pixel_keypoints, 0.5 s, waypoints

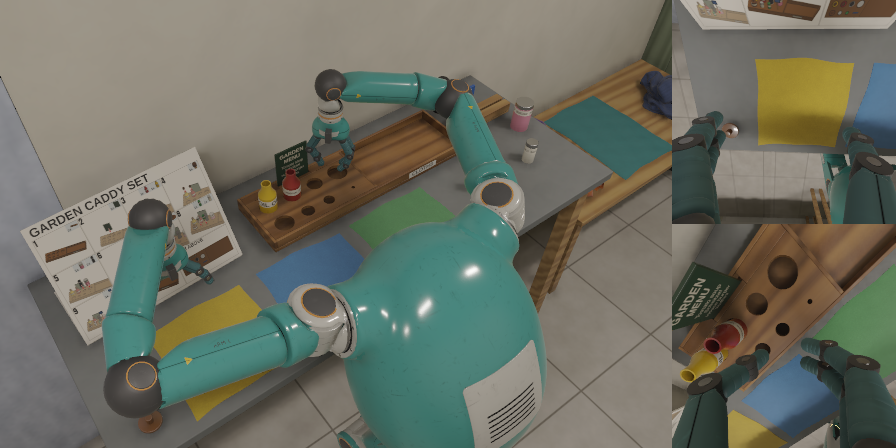R -13 -156 1599, 0 66 75, 99 11 -9, 34, tips 0 -25 144, 12 26 146, -12 26 146. L -325 146 1283, 0 66 75, 81 -44 39, 126, tips 0 75 145, 12 -74 147, -12 -74 147. Base. Camera 2074, 0 -67 -74

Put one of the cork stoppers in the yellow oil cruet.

R574360503558410506581419499t500496501i500502501m500503500 L328551500372580500307632500 B500500500
